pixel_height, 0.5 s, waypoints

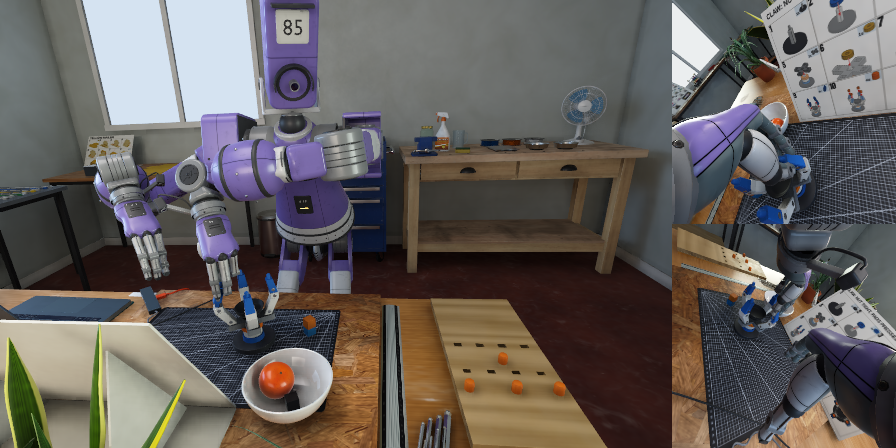R -408 308 712, -1 100 0, 63 1 -77, 96, tips 15 -12 123, 21 106 124, 4 106 125, -13 107 122. L -239 327 617, 2 100 3, -49 -2 87, 9, tips 15 -33 124, 24 -57 126, 6 -57 125, -10 -43 56. Base. Camera 479, -1 32 95, 100 4 0

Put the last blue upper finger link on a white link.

R154262171t500500500i500500500m500500500r500500500 L219287154500500500491t503487496i498509497m500503499r500500500
